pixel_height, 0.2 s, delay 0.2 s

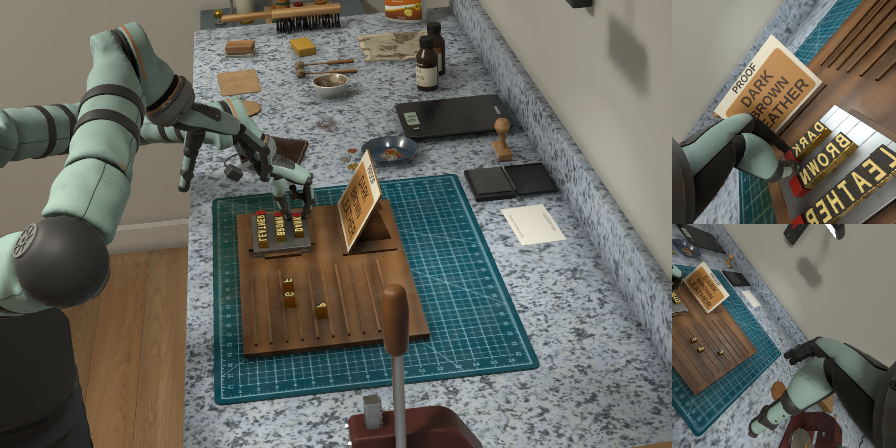R -181 626 1248, 0 100 0, 96 0 27, 81, tips 13 -10 103, 18 89 104, 3 90 105. L -127 911 1663, -1 100 3, -99 0 -11, 4, tips 13 -28 105, 13 -51 105, 6 -38 52. Base. Camera 952, -3 49 87, 100 6 0

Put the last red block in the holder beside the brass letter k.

R222177326500500500500 L295213041500500500502t500502500i500498500m500500501 B500500500
